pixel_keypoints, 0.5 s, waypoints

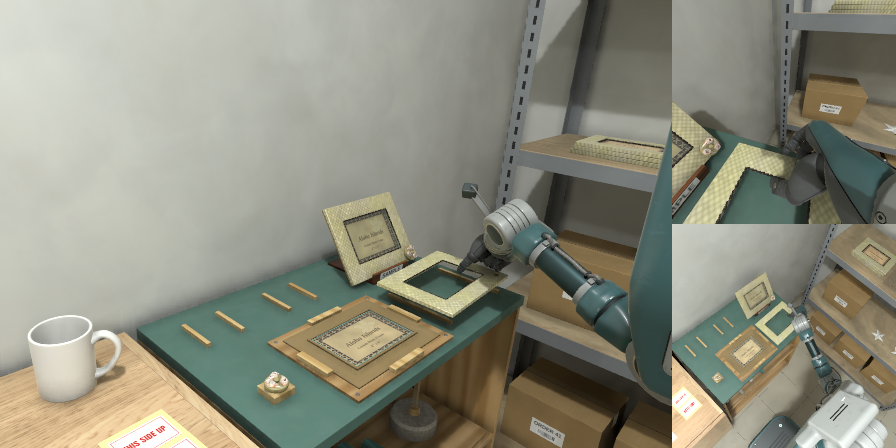R 284 86 1109, -44 62 65, 69 -23 69, 19, tips 15 23 124, 16 70 125, 6 44 64, -9 41 57, -21 40 52. Base. Camera 1273, 5 -94 -34

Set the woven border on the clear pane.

R634530413593585424600580416t501512497i501487497m500501498r499503498l500502498 B500500500
